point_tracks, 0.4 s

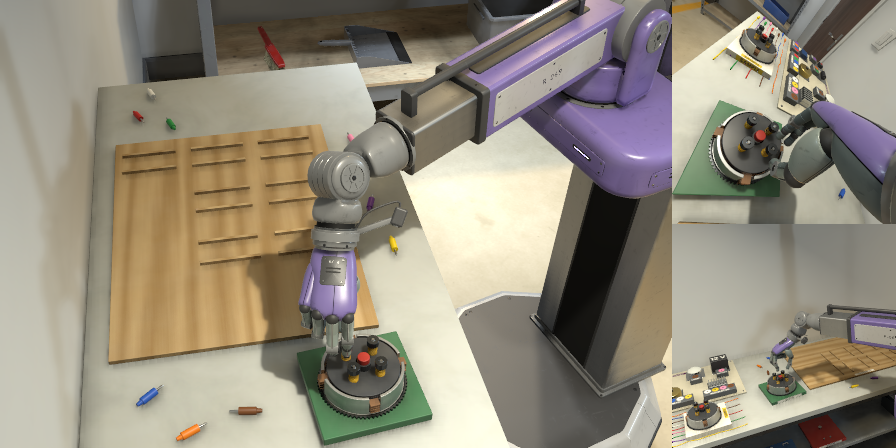R 8 160 1150, 0 74 67, -9 67 -74, 29, tips 15 25 122, 24 69 123, 6 69 123, -8 31 78, -18 32 70. Base. Camera 1847, 0 -74 -67
0: (341.2, 276.6, 1.070)
1: (341.8, 323.0, 1.168)
2: (338.9, 349.5, 1.132)
3: (0.015, 0.025, 0.122)
4: (0.024, 0.069, 0.123)
5: (0.006, 0.069, 0.123)
6: (-0.008, 0.031, 0.078)
7: (-0.018, 0.032, 0.070)
base: (0.000, 0.000, 0.000)

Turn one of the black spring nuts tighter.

0: (342.0, 278.3, 1.072)
1: (342.6, 324.2, 1.171)
2: (339.7, 351.1, 1.134)
4: (0.025, 0.069, 0.123)
7: (-0.018, 0.032, 0.071)
